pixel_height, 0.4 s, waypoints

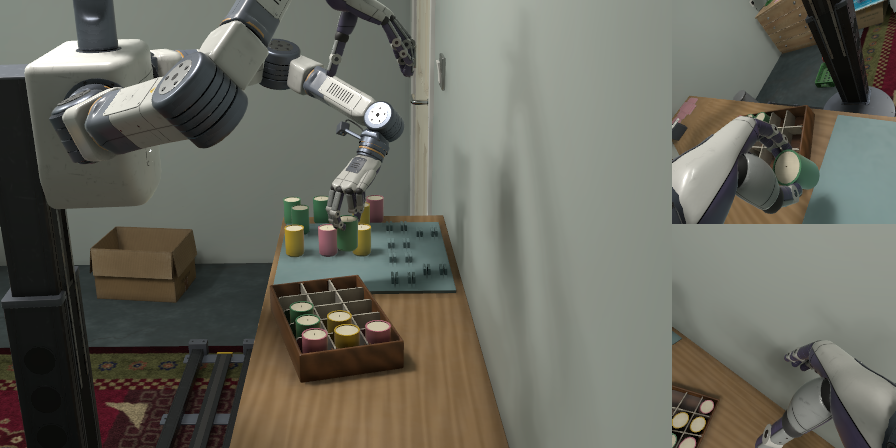R 47 237 1356, 0 100 0, 100 0 6, 96, tips 15 -12 123, 21 106 124, 4 106 125, -13 107 122, -28 104 102. L 12 620 1716, -1 100 1, 66 0 75, 39, tips 15 -19 124, 24 -73 125, 6 -73 125, -10 -42 56, -22 -42 51. Base. Camera 786, -1 34 94, 100 2 0

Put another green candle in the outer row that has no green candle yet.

R368067549 L359244166499488499485t501487498i499507499m500505498r500500500l500500500 B500500500
